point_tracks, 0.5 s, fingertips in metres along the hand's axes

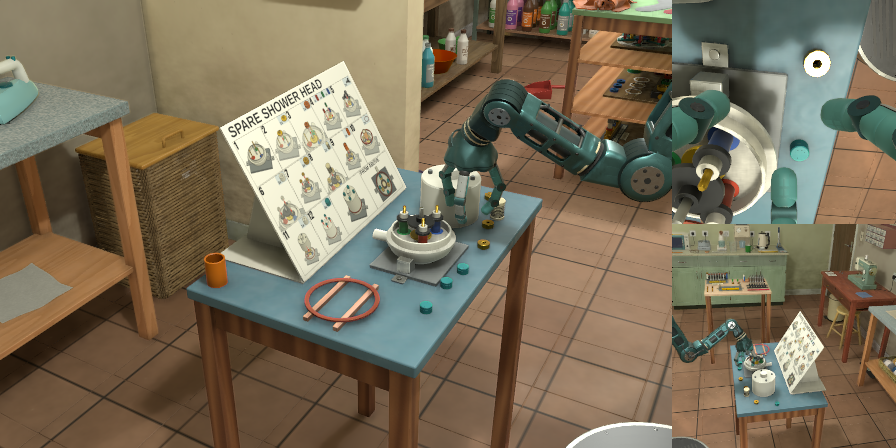R 254 -30 1430, 3 88 48, 58 38 -72, 61, tips 0 -47 153, 31 18 153, -30 17 153. Base. Camera 766, -2 -88 -48
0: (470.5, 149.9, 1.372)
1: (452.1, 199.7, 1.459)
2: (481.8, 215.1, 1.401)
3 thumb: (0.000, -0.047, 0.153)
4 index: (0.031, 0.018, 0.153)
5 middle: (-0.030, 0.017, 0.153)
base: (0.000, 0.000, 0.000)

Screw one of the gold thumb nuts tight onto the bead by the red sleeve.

0: (486.8, 165.5, 1.397)
1: (475.8, 216.4, 1.473)
2: (488.7, 226.4, 1.436)
3 thumb: (0.000, -0.025, 0.149)
4 index: (0.012, 0.007, 0.147)
5 middle: (-0.012, 0.007, 0.147)
